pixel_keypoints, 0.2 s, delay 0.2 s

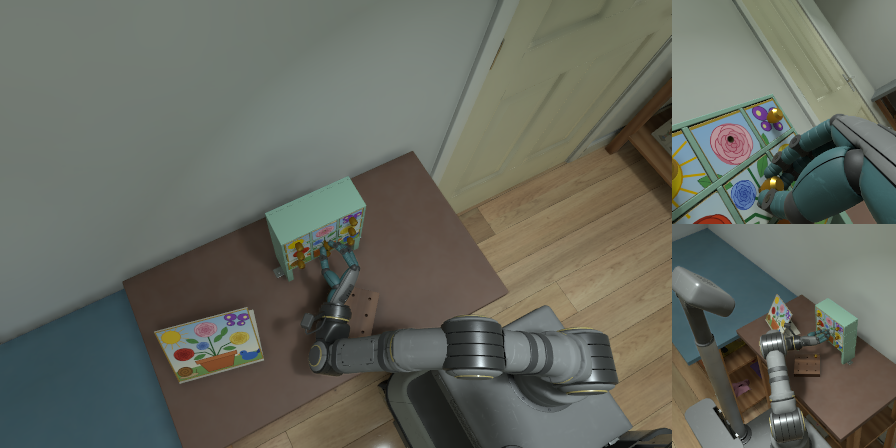R -14 50 1011, -47 -80 38, 86 -52 -4, 8, tips 13 27 104, 20 48 105, 5 47 105. Base. Camera 1098, 2 -41 -91

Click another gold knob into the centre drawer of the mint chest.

R521608500488537500496530500t499510497i499496499m500493497 B500500500
